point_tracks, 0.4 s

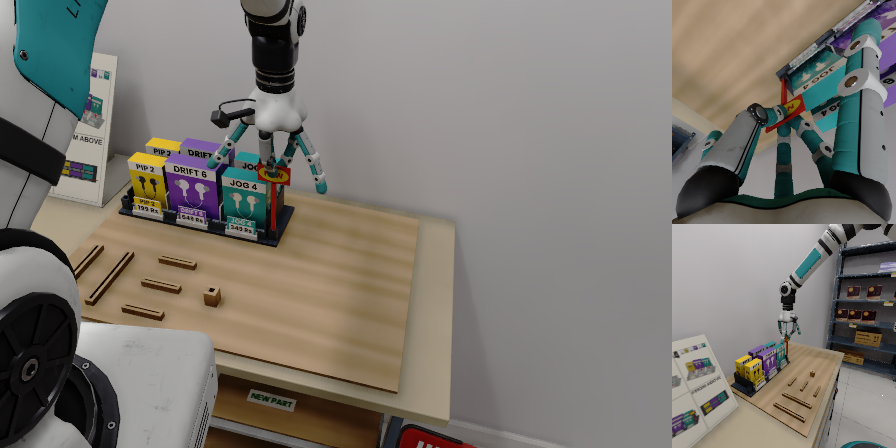R -108 -98 836, -9 77 63, 24 -60 77, 3, tips 0 -8 147, 100 -32 140, 6 8 148, -6 9 148, -93 -30 143. Base. Camera 637, 9 -77 -63
0: (273.9, 102.4, 0.761)
1: (270.9, 169.9, 0.827)
2: (275.4, 163.2, 0.845)
3: (0.000, -0.008, 0.147)
4: (0.100, -0.032, 0.140)
5: (0.006, 0.008, 0.148)
6: (-0.006, 0.009, 0.148)
7: (-0.093, -0.030, 0.143)
base: (0.000, 0.000, 0.000)

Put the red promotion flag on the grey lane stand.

0: (274.1, 103.6, 0.762)
1: (271.1, 170.7, 0.829)
2: (275.5, 164.2, 0.846)
3: (0.000, -0.009, 0.147)
4: (0.101, -0.032, 0.140)
5: (0.006, 0.009, 0.148)
6: (-0.007, 0.009, 0.148)
7: (-0.094, -0.030, 0.143)
